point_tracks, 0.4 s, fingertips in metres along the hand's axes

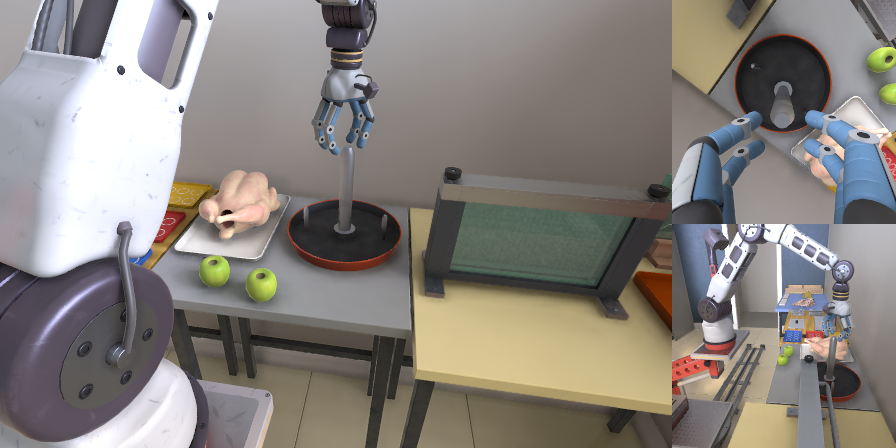R 15 -172 789, -3 84 55, -81 30 -51, 47, tips 19 -32 147, 18 32 146, -18 32 147, -18 -32 146. Base. Camera 520, 3 -84 -55
0: (344.5, 81.7, 0.723)
1: (354.5, 138.1, 0.806)
2: (328.9, 144.3, 0.772)
3 thumb: (0.019, -0.032, 0.147)
4 index: (0.018, 0.032, 0.146)
5 middle: (-0.018, 0.032, 0.147)
6 ring: (-0.018, -0.032, 0.146)
base: (0.000, 0.000, 0.000)

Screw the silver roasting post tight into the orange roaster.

0: (343.5, 100.0, 0.743)
1: (353.5, 153.2, 0.825)
2: (328.7, 160.0, 0.791)
